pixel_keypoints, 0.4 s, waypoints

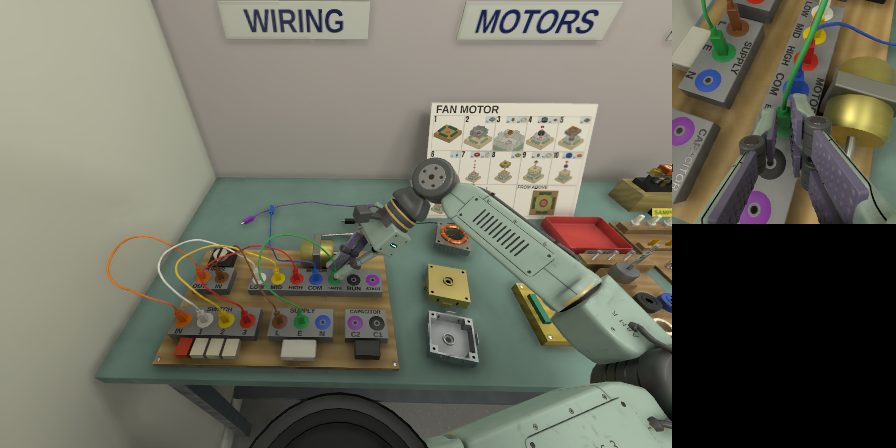R 10 91 541, -66 66 35, -30 -66 69, 10. Base. Camera 505, 0 -73 -69

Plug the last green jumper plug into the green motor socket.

R543510502505573518503562505 B500500500
